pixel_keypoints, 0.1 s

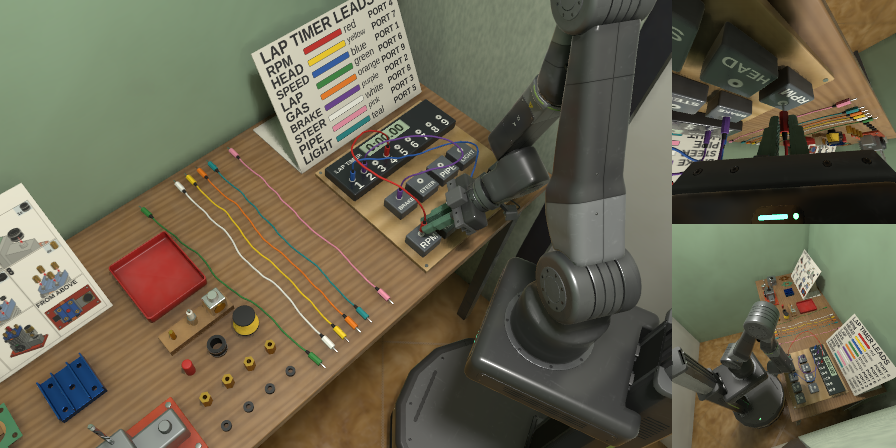R 193 0 1164, -70 42 57, 5 83 -55, 11. Base. Camera 1042, 1 -56 -83

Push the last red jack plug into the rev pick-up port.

R639464504590495501591507507 B500500500
